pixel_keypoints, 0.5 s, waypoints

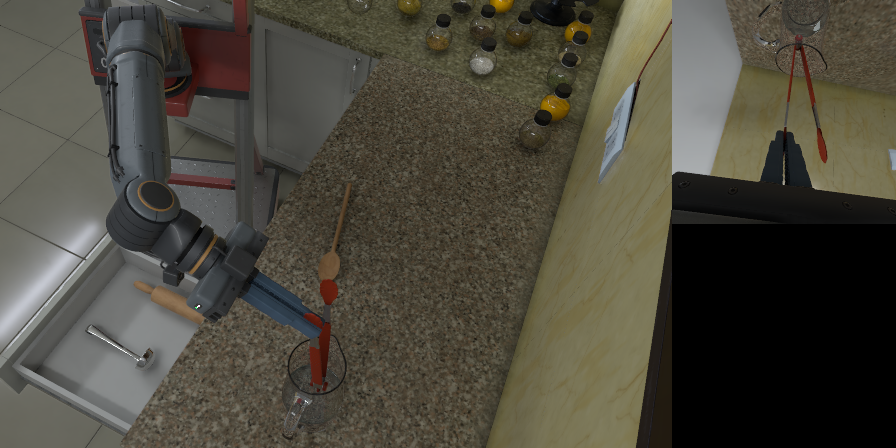R -33 143 809, 79 57 24, 36 -74 57, 4. Camera 1956, 8 -57 -82

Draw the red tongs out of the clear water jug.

R381513429460588420466571420
